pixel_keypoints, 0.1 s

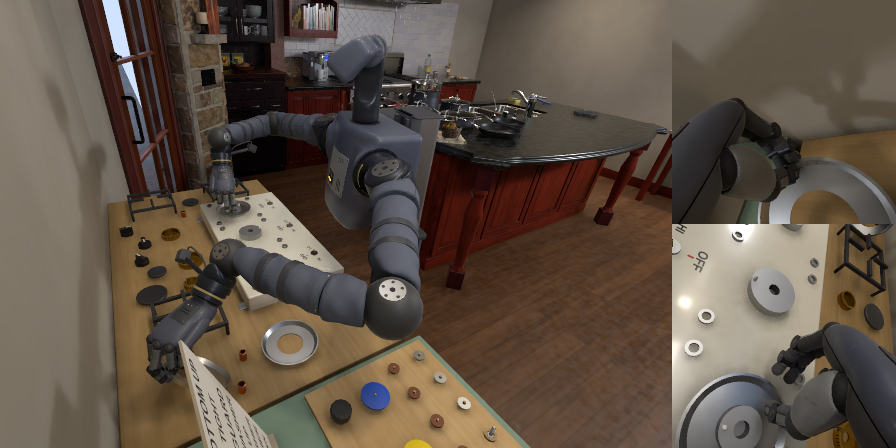R -357 -62 1169, -10 76 64, 24 65 -73, 25, tips 15 27 124, 24 68 125, 6 67 125, -10 41 60, -21 39 55. L -295 259 609, -19 95 26, 45 -15 88, 0, tips 15 -40 124, 24 -52 125, 7 -52 125, -10 -41 57, -21 -41 52. Base. Camera 645, 5 -86 -50

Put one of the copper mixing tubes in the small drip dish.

R378423517383461516382476509t500498500i500500500m500501500r500499505l500501502 L357597543348687515338693515t501485495i498508497m499506497r499499499l500499499 B500500500
